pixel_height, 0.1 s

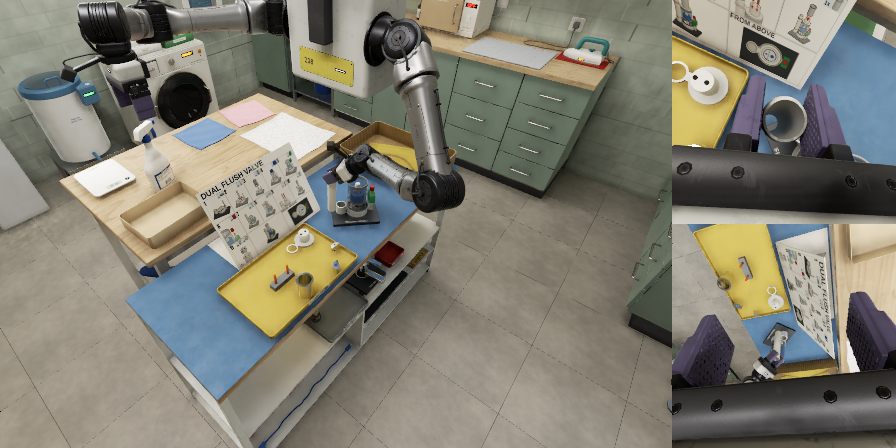R -461 391 800, 0 100 -5, -71 4 70, 94. L -21 774 1050, -72 63 31, 40 0 92, 30. Base. Camera 1012, 0 69 72, 100 0 0

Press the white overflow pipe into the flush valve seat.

R135105621 L336168237500513500470 B500500500
